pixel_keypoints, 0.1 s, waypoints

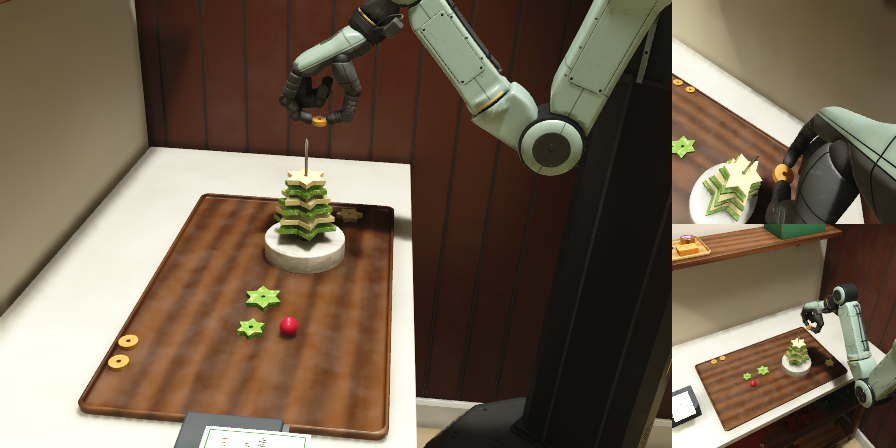R -29 -165 1138, -5 92 40, -99 -8 6, 9, tips 22 35 128, 24 75 130, 8 53 85, -13 49 75. Base. Camera 624, 4 -88 -47

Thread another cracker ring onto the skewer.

R479240492484351493469350491t500499500i500499500m500500501r500500500 B500500501
